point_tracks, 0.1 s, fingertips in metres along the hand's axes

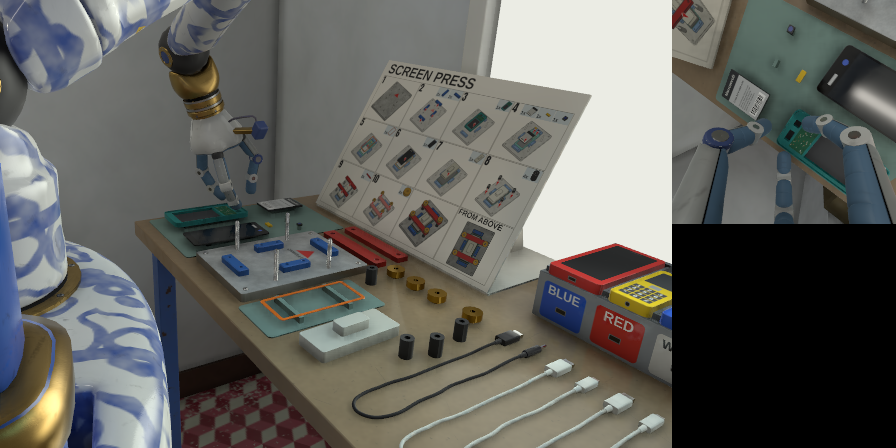R -170 -54 1022, 23 83 51, -80 46 -39, 43, tips 0 -25 148, 28 16 147, -28 16 146. Base. Camera 359, 6 -94 -35
0: (212.3, 127.6, 0.960)
1: (251.4, 183.5, 1.034)
2: (219.5, 199.7, 1.009)
3 thumb: (0.000, -0.025, 0.148)
4 index: (0.028, 0.016, 0.147)
5 middle: (-0.028, 0.016, 0.146)
base: (0.000, 0.000, 0.000)

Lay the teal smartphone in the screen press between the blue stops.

0: (212.4, 127.7, 0.960)
1: (251.9, 183.2, 1.034)
2: (218.9, 200.0, 1.009)
3 thumb: (0.000, -0.022, 0.148)
4 index: (0.031, 0.018, 0.147)
5 middle: (-0.030, 0.018, 0.146)
